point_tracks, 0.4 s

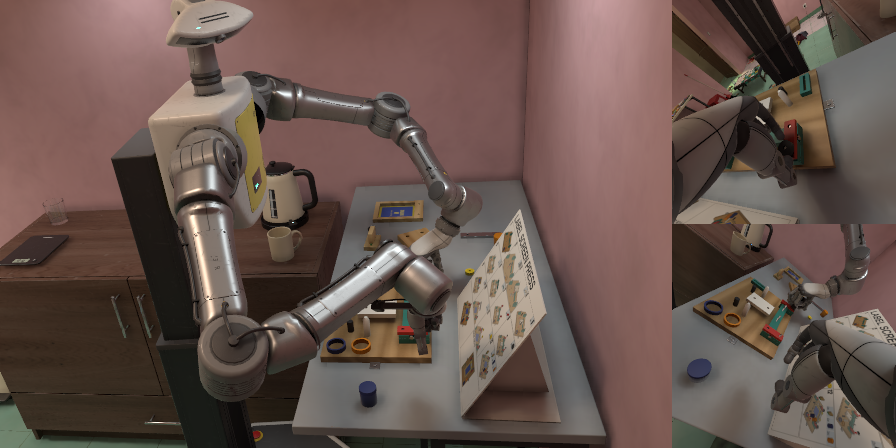R 175 238 1198, 11 89 45, 16 -46 87, 17, tips 16 27 122, 17 75 123, 7 47 80, -11 43 71. L 231 144 1560, 11 88 46, 96 -22 19, 17, tips 16 -28 122, 17 -74 124, 7 -48 73, -11 -45 66. Base. Camera 922, -11 -89 -45
0: (418.8, 291.2, 1.143)
1: (420.9, 346.4, 1.181)
2: (421.6, 334.7, 1.214)
3: (0.016, 0.027, 0.122)
4: (0.017, 0.075, 0.123)
5: (0.007, 0.047, 0.080)
6: (-0.011, 0.043, 0.071)
10: (420.6, 237.9, 1.504)
11: (429.1, 275.7, 1.563)
12: (416.2, 279.0, 1.556)
13: (0.016, -0.028, 0.122)
14: (0.017, -0.074, 0.124)
15: (0.007, -0.048, 0.073)
16: (-0.011, -0.045, 0.066)
base: (0.000, 0.000, 0.000)

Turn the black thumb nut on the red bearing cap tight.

0: (418.8, 291.1, 1.143)
1: (420.9, 346.4, 1.181)
2: (421.6, 334.7, 1.214)
3: (0.016, 0.028, 0.122)
10: (419.9, 237.5, 1.506)
11: (423.8, 273.5, 1.575)
12: (419.9, 280.9, 1.546)
13: (0.016, -0.027, 0.122)
15: (0.007, -0.048, 0.079)
16: (-0.011, -0.044, 0.071)
